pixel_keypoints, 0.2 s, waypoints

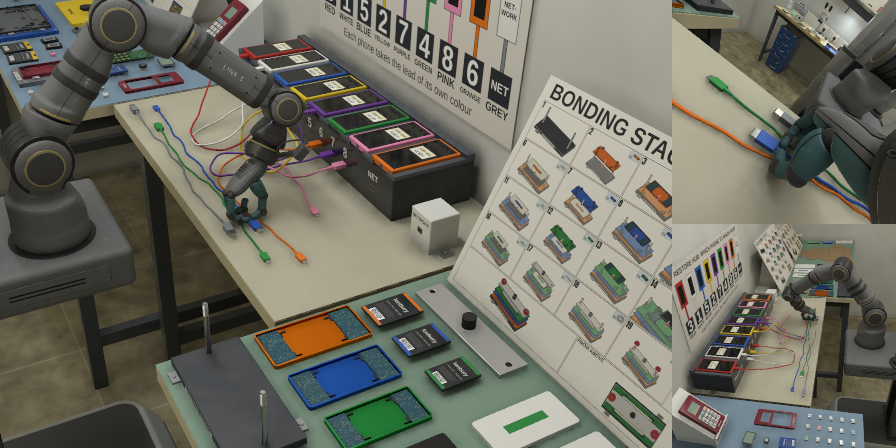R -157 -1 1496, 13 91 39, -87 29 -39, 0, tips 15 28 90, 16 43 90, 5 37 59. Base. Camera 802, 2 -84 -54

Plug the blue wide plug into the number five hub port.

R402406502422495504405503500t499492502i497516501m500500503 B500500500
